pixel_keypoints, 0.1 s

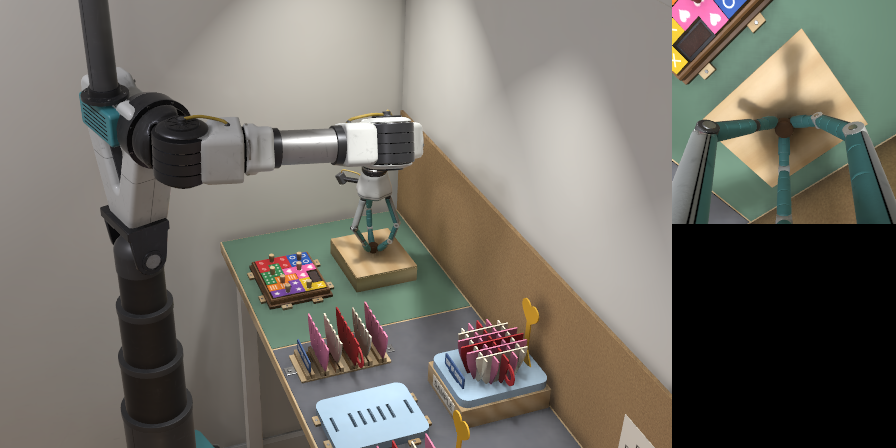R 89 52 2401, 0 85 53, 76 -34 55, 18, tips 0 -15 198, 13 8 199, -13 8 199. Base. Camera 1375, 0 -85 -53

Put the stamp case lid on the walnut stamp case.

R535449493530517494538512491t500516494i477487490m523487490 B500500500
